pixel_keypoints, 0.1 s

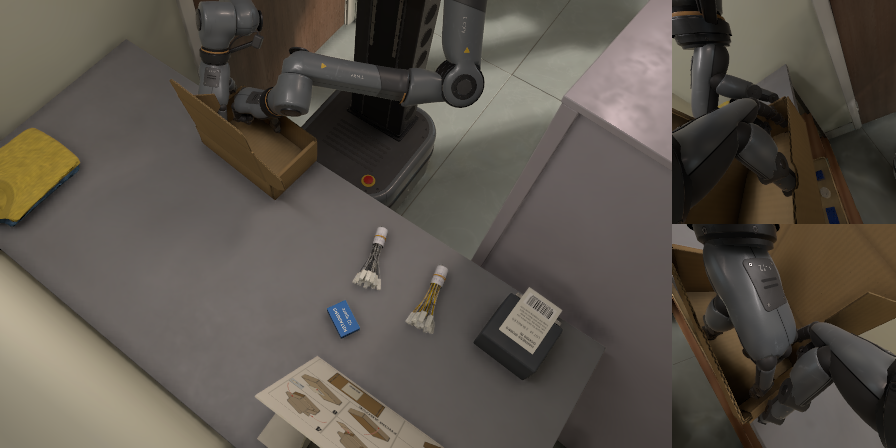R -257 -259 1332, -1 35 94, -18 92 -34, 69, tips 19 -12 121, 29 103 124, 6 43 75, -13 40 67. L -194 -253 1356, -10 35 93, 90 43 -6, 65, tips 17 13 122, 28 -94 125, 6 -44 75, -13 -40 67. Base. Camera 1146, 1 -45 -89

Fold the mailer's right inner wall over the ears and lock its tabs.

R382302494395323494386367496t506503501i499495502m500500500r500500500 L416305493434359494400336493t500500500i501488497m500500500r500500500 B500500500
